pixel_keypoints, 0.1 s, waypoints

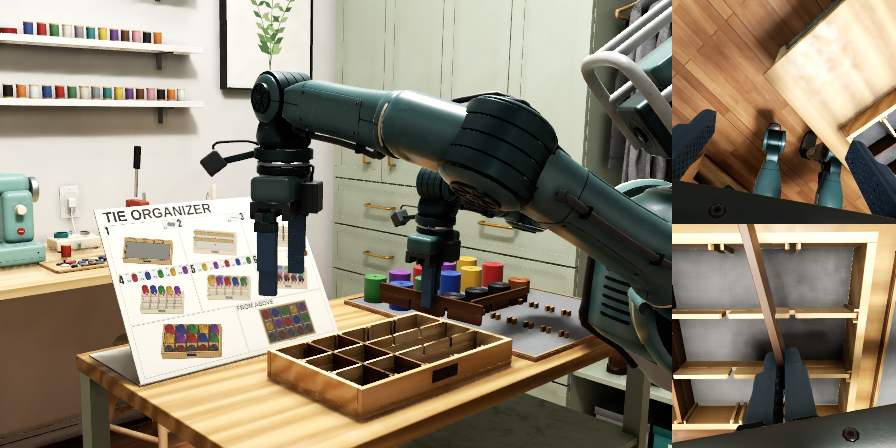R 164 133 1309, -5 98 20, 58 -13 80, 4. L -64 60 895, -2 99 16, 21 -15 97, 110. Base. Camera 443, 2 -99 -16

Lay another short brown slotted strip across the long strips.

R580522469570625472578622468 L447426500 B500500500
